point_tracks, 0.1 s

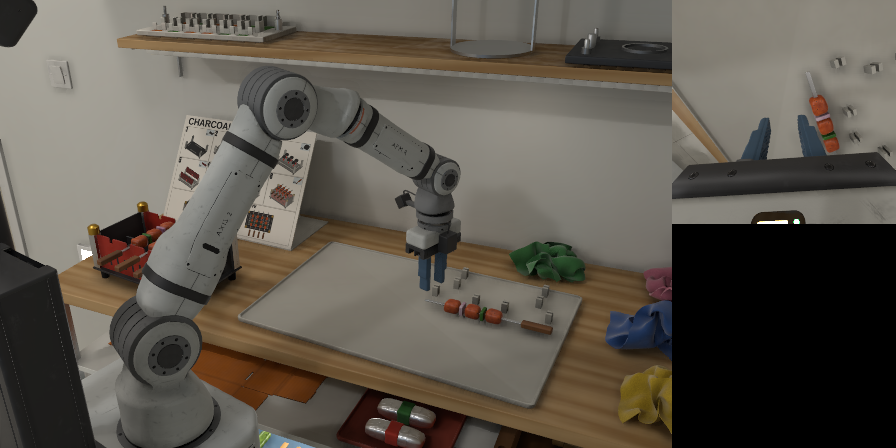R 190 111 1365, 3 91 42, 73 -30 61, 33. Base. Camera 1638, -3 -91 -42
0: (433.2, 223.9, 1.315)
1: (422.4, 283.8, 1.349)
2: (439.8, 274.2, 1.381)
base: (0.000, 0.000, 0.000)

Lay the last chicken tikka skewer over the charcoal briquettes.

0: (463.5, 229.4, 1.305)
1: (453.7, 290.2, 1.337)
2: (467.8, 279.3, 1.374)
